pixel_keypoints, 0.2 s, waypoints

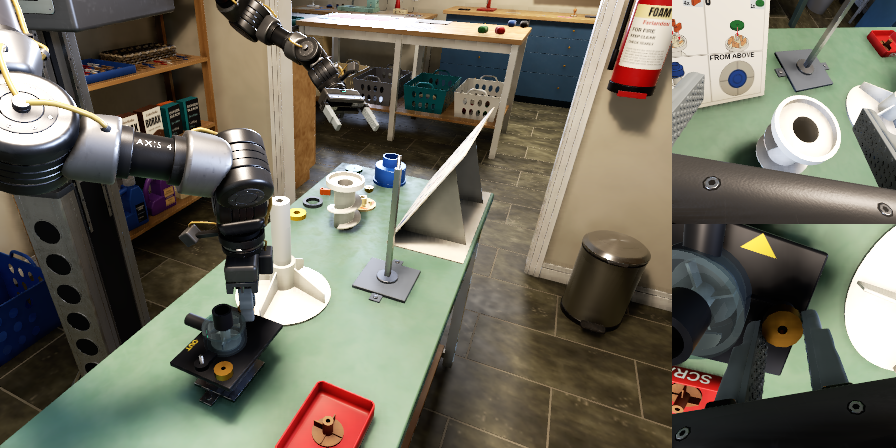R -148 140 764, -3 86 51, -9 -51 86, 27. L 53 -256 1172, 41 78 -48, -83 10 -54, 110. Base. Camera 1356, 2 -86 -51

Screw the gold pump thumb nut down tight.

R407532502416635502408607502 L500307501 B500500500
